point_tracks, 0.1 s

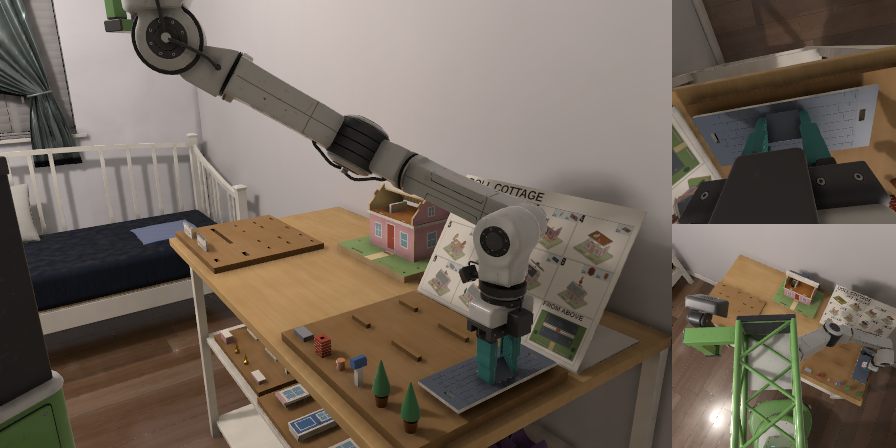R 258 231 814, 4 96 28, -85 18 -49, 39. Base. Camera 1314, -3 -96 -29
0: (500.6, 298.7, 0.780)
1: (509.1, 361.6, 0.829)
2: (483.4, 373.4, 0.799)
base: (0.000, 0.000, 0.000)

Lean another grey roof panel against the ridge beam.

0: (500.8, 294.1, 0.778)
1: (507.3, 358.4, 0.824)
2: (485.9, 368.1, 0.800)
